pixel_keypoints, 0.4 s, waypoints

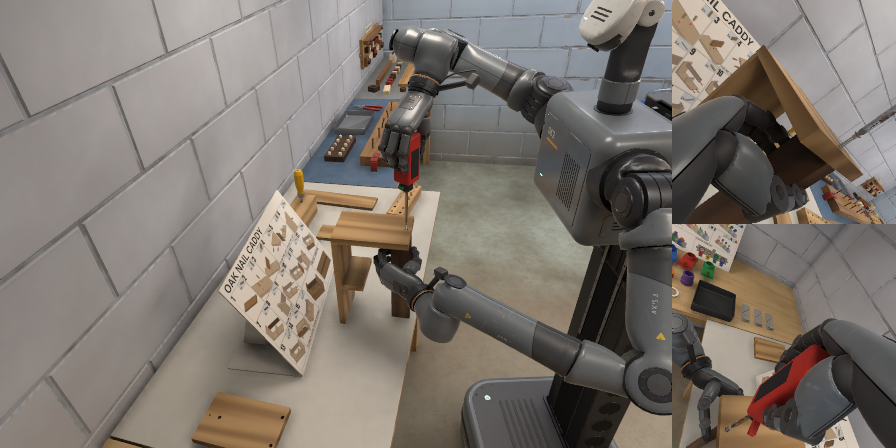R 153 -131 929, 5 85 53, -69 41 -59, 35, tips 17 22 123, 26 74 124, 6 74 124, -15 70 121. L 155 63 1064, 25 -56 79, 96 7 -25, 41, tips 17 -19 123, 26 -76 125, 6 -77 124, -15 -77 121. Base. Camera 892, -8 -82 -57

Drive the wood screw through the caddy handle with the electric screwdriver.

R574324505577403500565413510t507550475i499479495m500474489r498495499 L556588499573540501554537498t508448475i497533489m500516496r501508499 B500500500
